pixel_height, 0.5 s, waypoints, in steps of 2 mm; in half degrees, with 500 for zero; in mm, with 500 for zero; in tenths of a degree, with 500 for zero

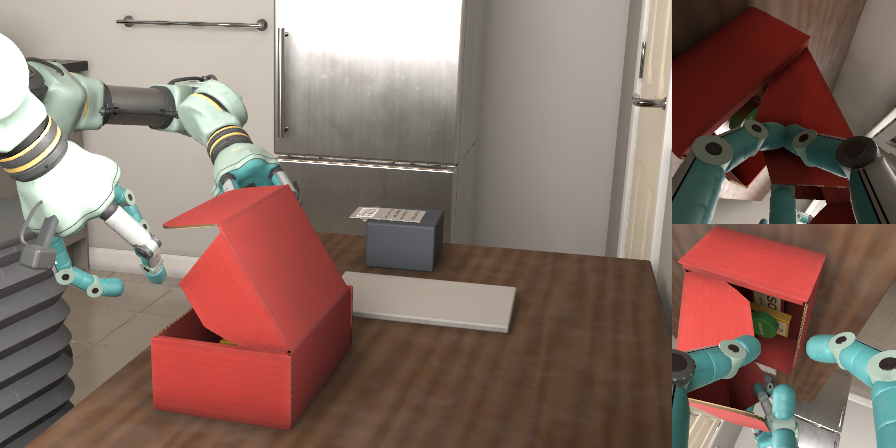R -193 264 839, 43 79 44, -77 6 64, 38, tips 0 -27 147, 23 13 147, -24 14 146. L -68 294 1058, 42 54 -73, 87 -48 15, 2, tips 0 6 146, 7 -2 146, -12 -8 149. Base. Camera 1205, 0 25 97, 100 -2 0

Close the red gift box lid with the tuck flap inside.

R204163517476545561501i500500500m500500500 L275239454500500502498t500492496i489505494m517511489 B500500500
